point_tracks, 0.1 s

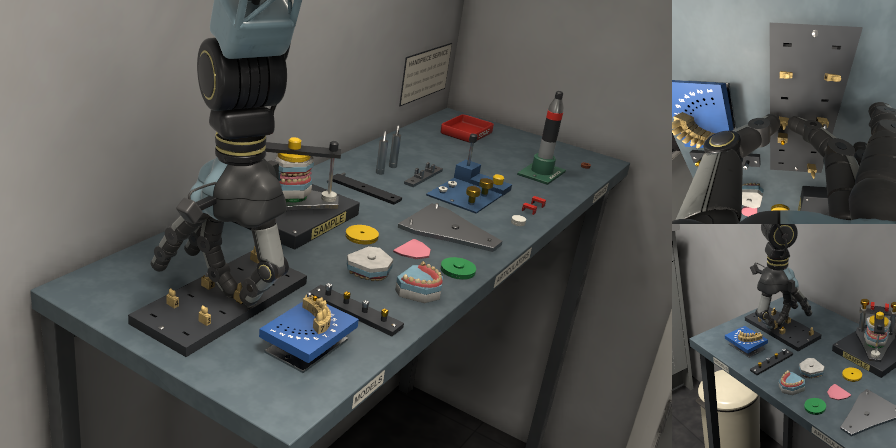R -124 78 1040, -6 90 43, -81 -30 51, 9, tips 0 -17 175, 30 113 166, 0 15 177, -30 113 166. Camera 589, 9 -89 -45
0: (239.2, 198.3, 0.988)
1: (246.8, 287.9, 1.032)
2: (229.7, 280.1, 1.047)
3: (0.000, -0.017, 0.175)
4: (0.030, 0.113, 0.166)
5: (0.000, 0.015, 0.177)
6: (-0.030, 0.113, 0.166)

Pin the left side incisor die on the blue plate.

0: (239.2, 192.5, 0.984)
1: (244.1, 281.4, 1.031)
2: (232.4, 276.2, 1.041)
3: (0.000, -0.006, 0.171)
4: (0.030, 0.105, 0.171)
5: (0.000, -0.002, 0.170)
6: (-0.030, 0.105, 0.171)
